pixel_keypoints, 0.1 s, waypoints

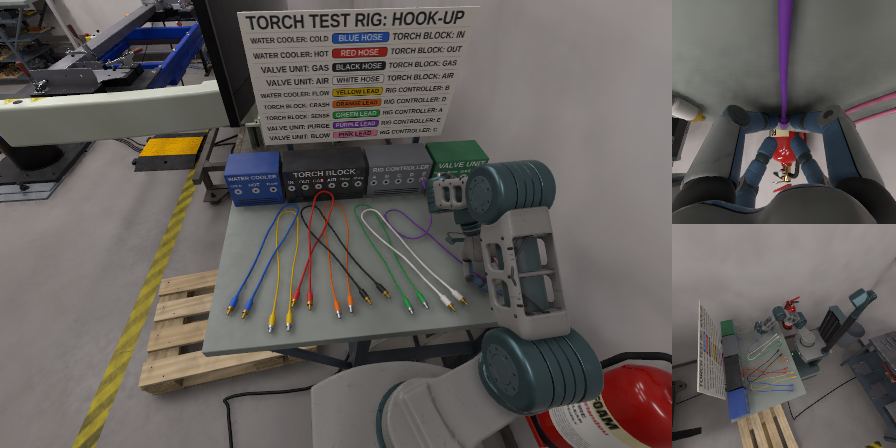R 427 160 741, 44 89 15, 86 -36 -36, 30, tips 0 -23 156, 23 0 156, 0 26 158, -26 0 157. Base. Head -6 49. Camera 688, 0 -66 -75

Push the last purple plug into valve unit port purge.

R643530501649594503672585499t500501502i499500502m500494500r505500500 B500500500 E500500
